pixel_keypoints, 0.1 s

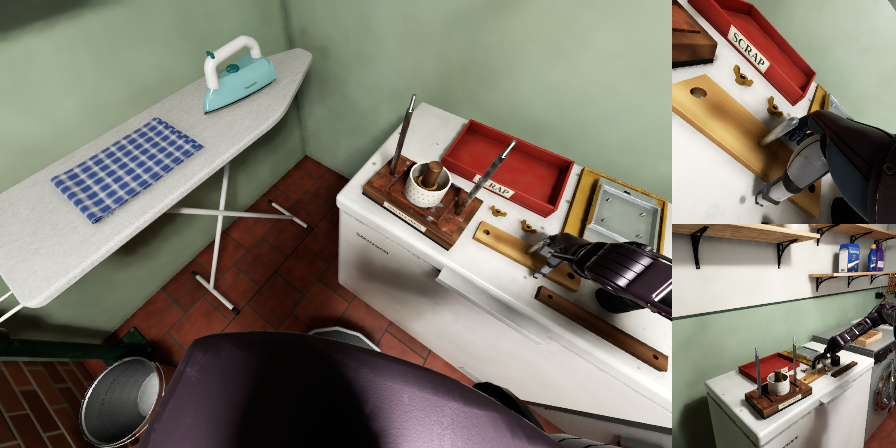R 468 78 563, 0 49 87, 57 -72 40, 76, tips 13 -6 104, 18 83 106, 3 83 105, -11 84 102, -23 81 89. Base. Head 15 60. Camera 552, 0 -49 -87

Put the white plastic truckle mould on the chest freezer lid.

R766501438710566450719519449t500501500i500500500m500501500r500500500l500502499 B500500500
